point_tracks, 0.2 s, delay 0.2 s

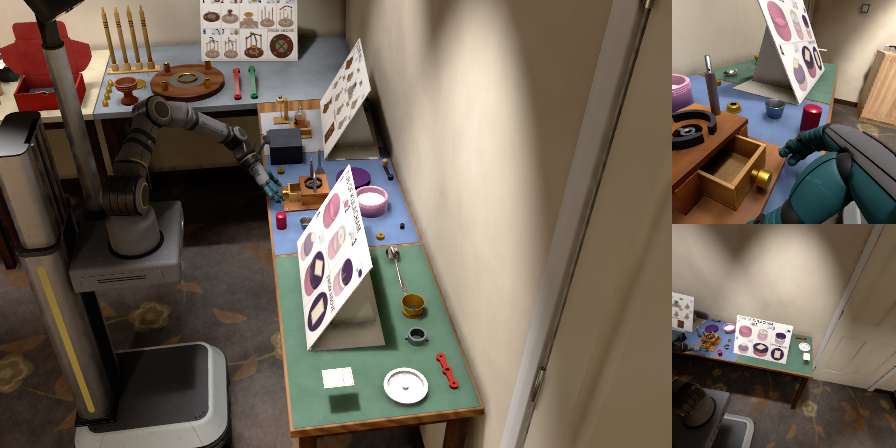R -179 -103 2147, 62 56 55, 13 62 -77, 68, tips 13 -1 105, 20 79 105, 5 80 105. Base. Camera 1275, 0 -79 -62
0: (252.7, 167.5, 2.081)
1: (277.7, 182.5, 2.181)
2: (279.4, 198.8, 2.113)
3: (0.013, -0.001, 0.105)
4: (0.020, 0.079, 0.105)
5: (0.005, 0.080, 0.105)
base: (0.000, 0.000, 0.000)

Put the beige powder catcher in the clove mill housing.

0: (253.6, 161.4, 2.108)
1: (278.2, 176.7, 2.207)
2: (279.9, 192.3, 2.141)
3: (0.012, 0.000, 0.105)
4: (0.020, 0.078, 0.105)
5: (0.005, 0.078, 0.105)
